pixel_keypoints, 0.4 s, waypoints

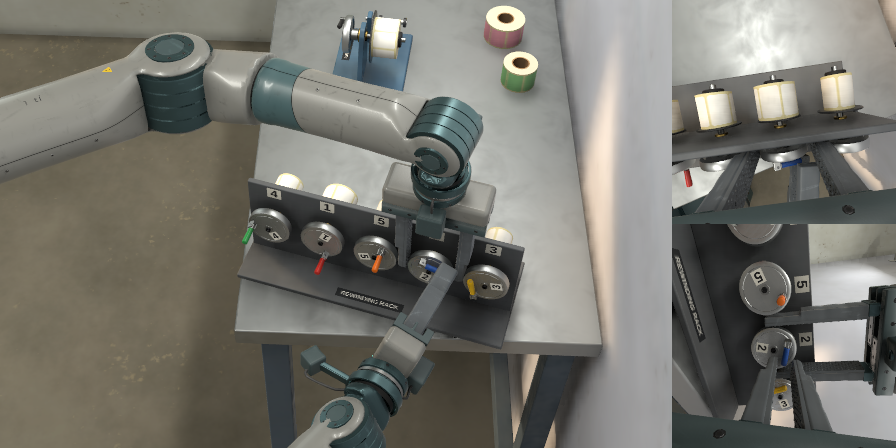R 136 73 1329, 47 -65 59, 24 -55 -80, 18. L 127 50 1354, 3 57 82, 95 25 -20, 64. Camera 2028, 0 -63 -78

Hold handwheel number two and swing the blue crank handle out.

R564683501601588495607576506 L600476500620564501569544499
